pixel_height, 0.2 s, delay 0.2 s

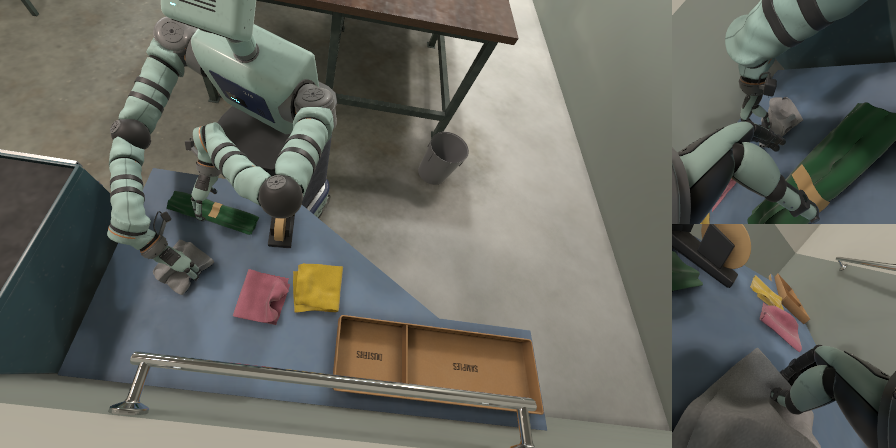R -302 861 245, 16 98 -11, 82 -19 -55, 0, tips 14 36 103, 18 48 105, 4 49 105. L -285 810 436, 0 100 0, 28 0 96, 79, tips 12 6 104, 18 -85 106, 3 -86 106. Base. Camera 875, 10 90 43, 99 -11 0

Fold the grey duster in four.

R191270026500500500499t500508497i500492497m500496498 L206203065500500500499t500499500i500501500m500501500 B500500500
